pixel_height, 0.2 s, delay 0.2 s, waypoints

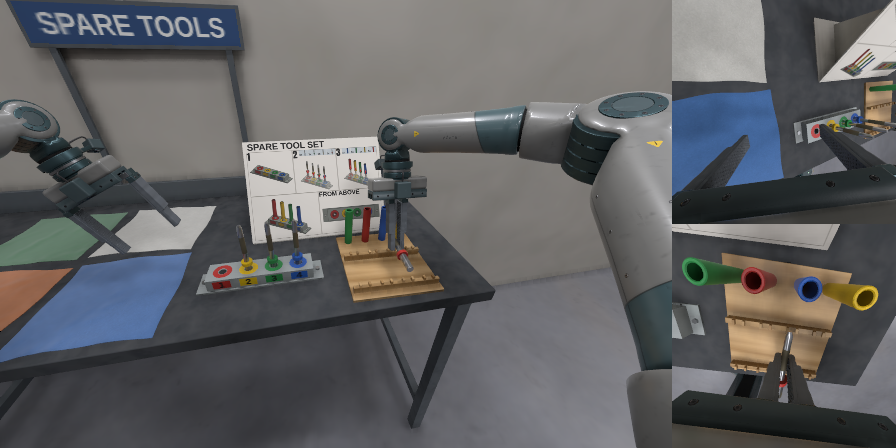R 150 372 504, 5 96 -29, 99 0 16, 11. L -427 319 471, 42 91 8, 88 -42 19, 128. Base. Head -11 32. Camera 449, 0 53 85, 100 0 0

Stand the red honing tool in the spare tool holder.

R381236107532498506489 L147233130500499501500 B500500500 E496499
